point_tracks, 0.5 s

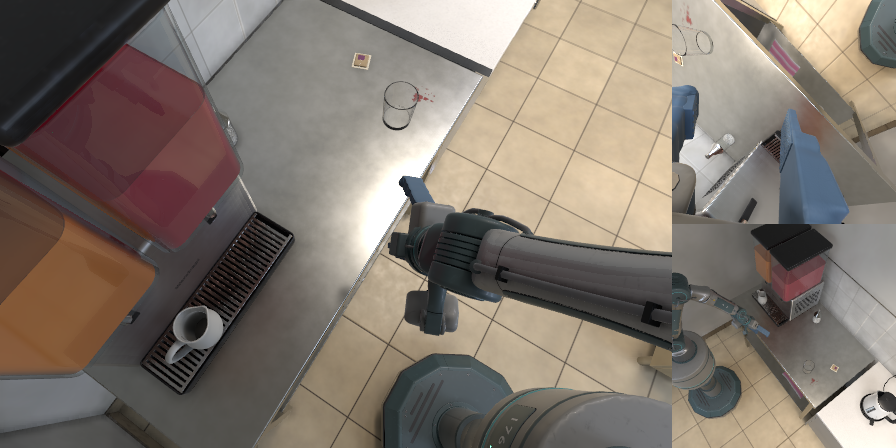R 104 32 645, -14 -1 99, -14 99 -1, 90. Camera 842, -1 -35 -94
0: (425.4, 247.3, 0.526)
1: (403.2, 209.1, 0.646)
2: (394.1, 275.7, 0.644)

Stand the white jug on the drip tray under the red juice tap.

0: (376.5, 285.8, 0.567)
1: (337.6, 247.9, 0.677)
2: (337.6, 312.7, 0.670)
